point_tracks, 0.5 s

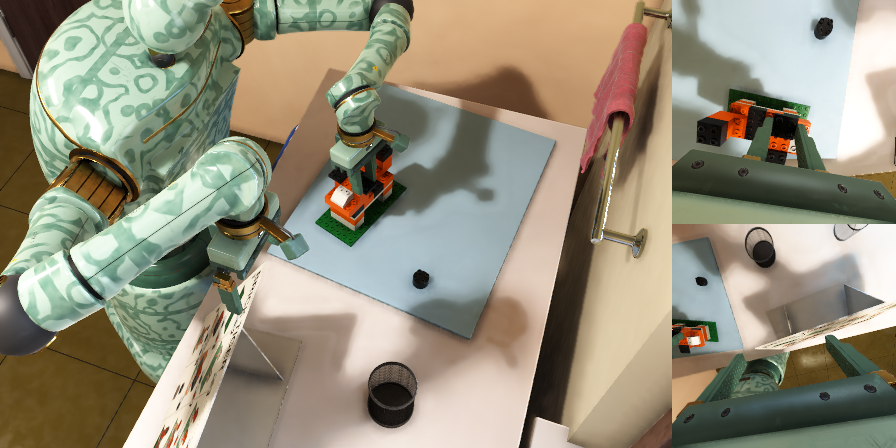R -113 65 958, 2 58 82, -38 76 -53, 110. L 54 -82 1329, 12 63 77, -64 64 -42, 31. Base. Camera 1868, -2 -58 -82
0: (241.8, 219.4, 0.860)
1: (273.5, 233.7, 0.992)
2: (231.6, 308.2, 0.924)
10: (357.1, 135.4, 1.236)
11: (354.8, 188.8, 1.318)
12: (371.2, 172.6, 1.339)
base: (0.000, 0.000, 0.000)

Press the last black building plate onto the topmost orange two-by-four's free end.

0: (241.8, 219.4, 0.860)
1: (273.5, 233.7, 0.992)
2: (231.7, 308.2, 0.924)
10: (357.5, 139.6, 1.243)
11: (356.1, 190.5, 1.328)
12: (369.1, 177.5, 1.345)
